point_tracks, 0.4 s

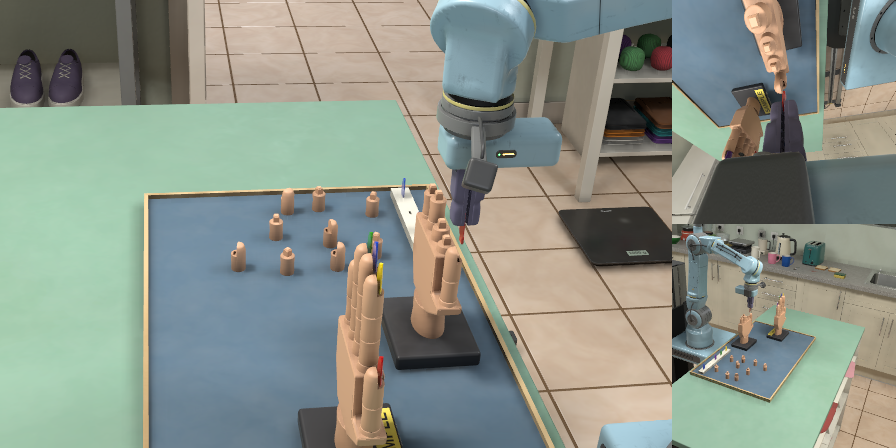R 120 -13 986, -4 86 51, 99 -4 15, 1. Camera 688, 5 -86 -51
0: (477.8, 91.3, 0.925)
1: (452.3, 210.1, 0.984)
2: (474.4, 209.2, 0.987)

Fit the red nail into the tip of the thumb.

0: (477.1, 98.2, 0.928)
1: (452.3, 216.1, 0.987)
2: (472.9, 215.3, 0.990)
